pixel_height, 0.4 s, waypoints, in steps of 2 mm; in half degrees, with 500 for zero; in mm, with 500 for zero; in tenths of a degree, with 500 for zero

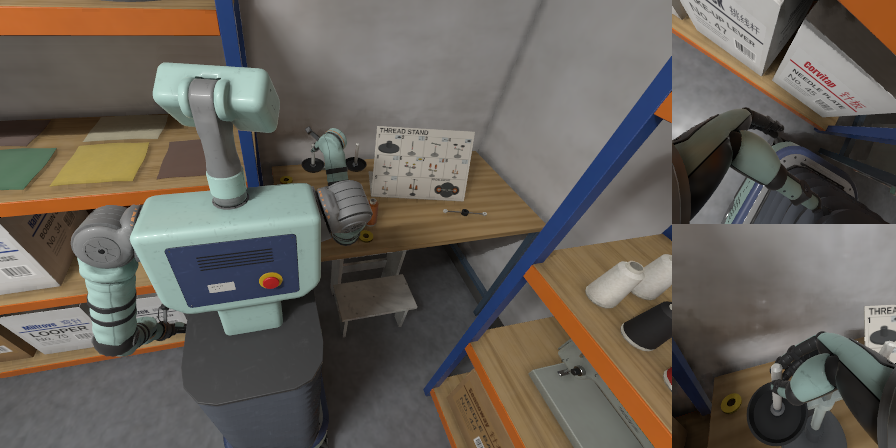R -48 640 1042, -60 72 34, 49 0 87, 4, tips 11 33 103, 21 49 106, 4 50 105. L -471 1152 569, 87 43 25, 50 -81 -32, 81, tips 13 10 103, 18 -89 104, 3 -89 105. Base. Camera 1657, 4 70 71, 100 -6 0

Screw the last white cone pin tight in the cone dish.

R313148508499479501501t501499500i501501500m500501500 L195327252 B500500500
